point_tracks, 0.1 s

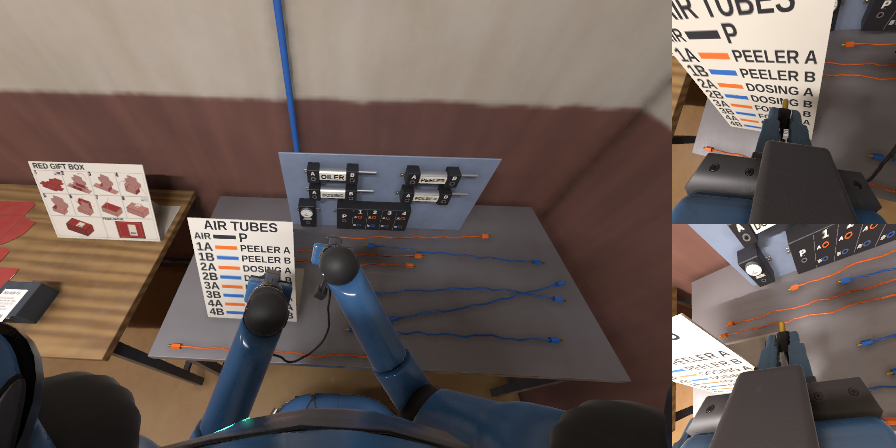R -22 73 733, -13 -4 99, 98 17 13, 16. L -171 146 680, -22 -6 97, 95 22 22, 16. Base. Camera 1638, 0 -63 -78
0: (332.2, 256.0, 0.614)
1: (320.7, 247.8, 0.731)
2: (333.5, 249.9, 0.735)
10: (267.8, 293.8, 0.563)
11: (276.4, 280.3, 0.684)
12: (262.3, 277.8, 0.676)
base: (0.000, 0.000, 0.000)

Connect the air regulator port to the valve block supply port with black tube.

0: (333.8, 255.2, 0.617)
1: (324.8, 247.8, 0.734)
2: (331.8, 248.9, 0.737)
10: (269.8, 292.6, 0.565)
11: (274.7, 278.9, 0.684)
12: (267.0, 277.6, 0.680)
base: (0.032, -0.037, 0.000)
